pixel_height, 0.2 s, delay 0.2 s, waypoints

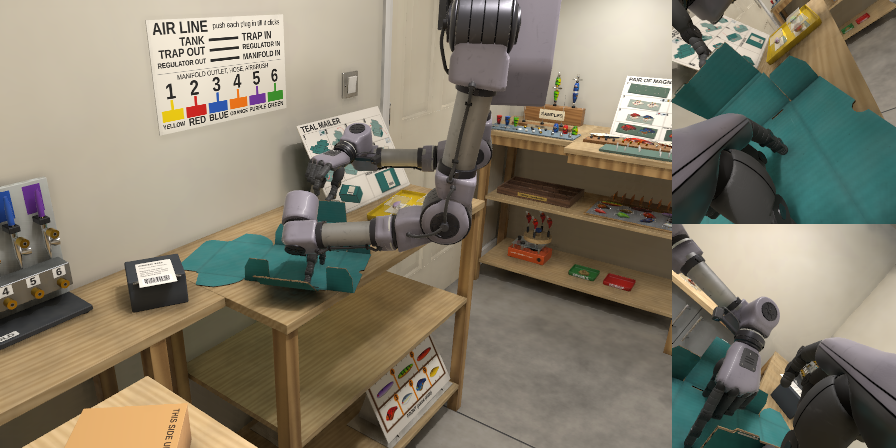R -41 482 1359, -34 85 -41, -46 -53 -72, 39, tips 15 9 117, 24 81 116, 5 43 74, -11 40 66, -27 38 59. L -57 623 1232, -9 99 4, -21 2 -98, 65, tips 15 8 124, 25 -100 126, 5 -44 70, -11 -40 62, -27 -38 56. Base. Camera 638, 0 38 93, 100 0 0

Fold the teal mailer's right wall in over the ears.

R339203136521498498489t501510495i499491494m500500498r500500498l500500499 L313273002498500501485t500486503i499514502m500500495r500498496l500499498 B500500500
